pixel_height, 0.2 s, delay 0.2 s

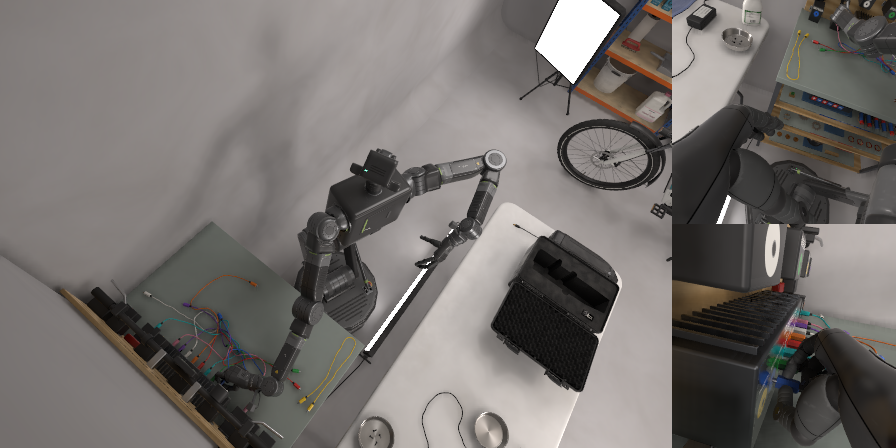R -231 1685 192, -64 75 -19, -68 -42 60, 0, tips 16 38 106, 18 61 109, 7 45 63, -10 43 56, -22 42 51. L 542 1462 699, -68 66 31, 18 -27 95, 96, tips 15 12 123, 21 -106 124, 4 -106 125, -13 -107 122, -28 -104 102. Base. Camera 1720, 11 87 48, 99 -13 0

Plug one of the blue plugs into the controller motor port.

R217387041497501502500t507525480i509468471m500500500r500500500l500500500 L419250258500500500500
